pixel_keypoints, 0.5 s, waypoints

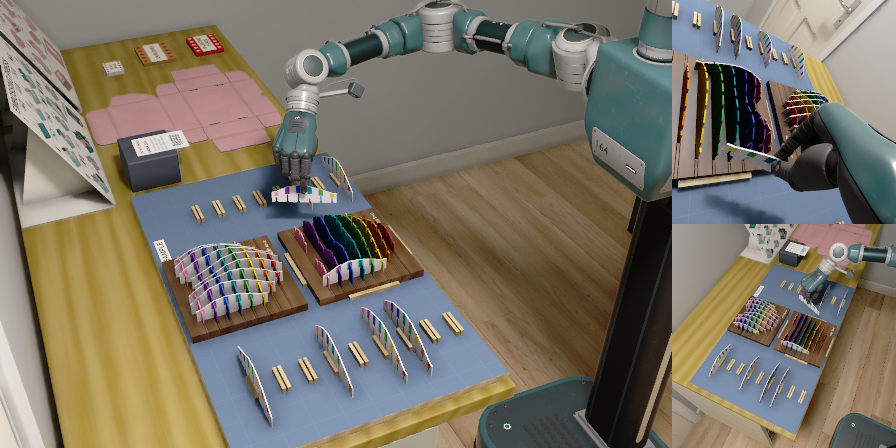R -62 -75 1515, -1 87 48, -16 48 -86, 0, tips 15 41 124, 17 53 126, 6 45 63, -10 42 56, -22 42 51. Camera 947, -1 -81 -59

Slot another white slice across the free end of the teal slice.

R480369481482453482485459482t501509497i502490496m500500500r500499501l500500500
